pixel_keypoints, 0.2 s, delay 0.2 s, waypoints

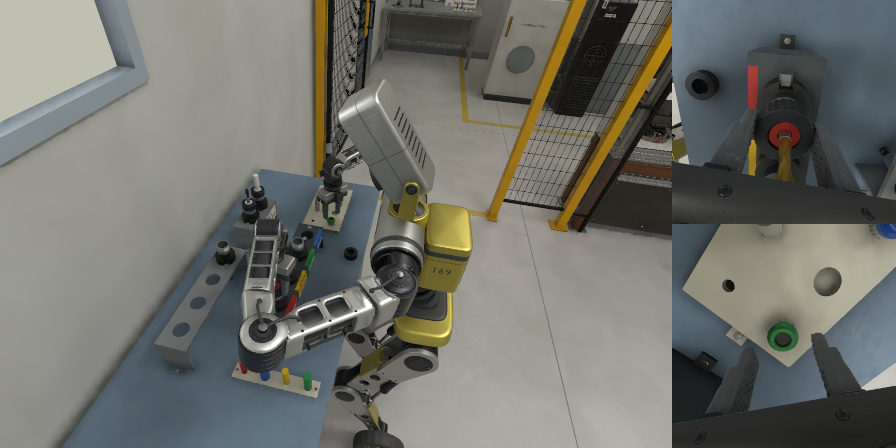R -16 -43 1425, -4 75 66, 75 -41 51, 51. L -167 175 1016, -3 75 66, -93 -26 26, 49. Base. Camera 980, 3 -75 -66

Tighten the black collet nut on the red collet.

R496444500 L435548500438581512440606488 B500500500
